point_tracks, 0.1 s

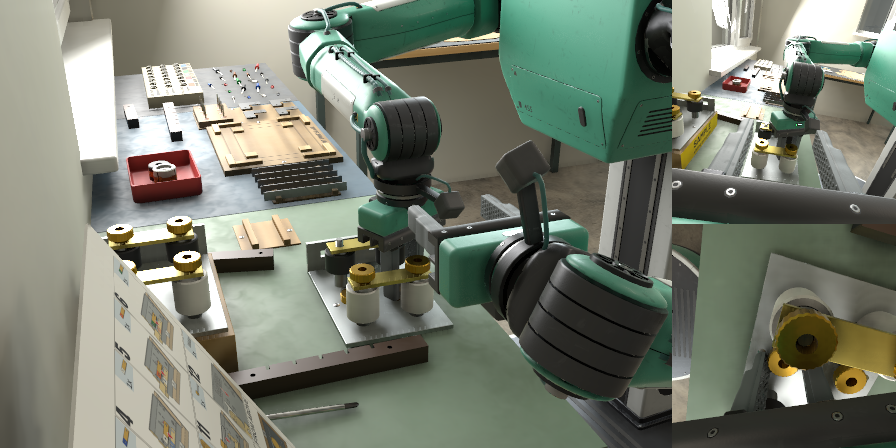R 86 78 974, 4 91 42, -75 30 -59, 29. L 105 -8 662, -27 -35 90, 96 -15 23, 58. Base. Camera 504, -3 -91 -42
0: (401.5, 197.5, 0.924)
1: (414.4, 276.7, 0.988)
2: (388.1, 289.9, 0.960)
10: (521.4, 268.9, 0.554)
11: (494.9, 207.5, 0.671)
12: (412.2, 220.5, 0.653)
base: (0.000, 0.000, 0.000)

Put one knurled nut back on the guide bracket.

0: (401.7, 195.2, 0.923)
1: (407.0, 278.5, 0.979)
2: (396.1, 283.9, 0.967)
10: (521.5, 268.9, 0.554)
11: (495.0, 207.5, 0.671)
12: (412.2, 220.6, 0.653)
